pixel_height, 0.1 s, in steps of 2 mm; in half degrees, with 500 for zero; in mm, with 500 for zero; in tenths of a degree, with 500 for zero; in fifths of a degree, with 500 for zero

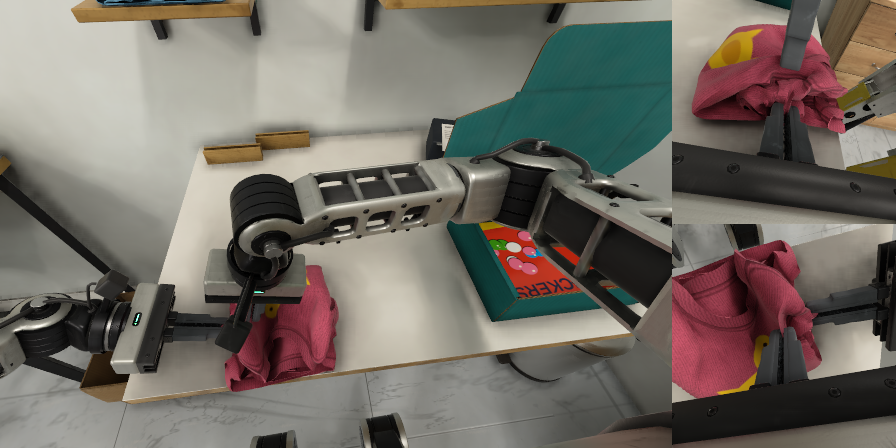R -122 401 170, -27 96 -4, -95 -28 -12, 2. L -176 437 159, 93 36 11, 12 0 -99, 4. Base. Head -8 50. Camera 1247, 0 77 64, 100 0 0

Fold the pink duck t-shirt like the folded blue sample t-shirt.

R248310425500500503498 L223326405500500499502 B500500500
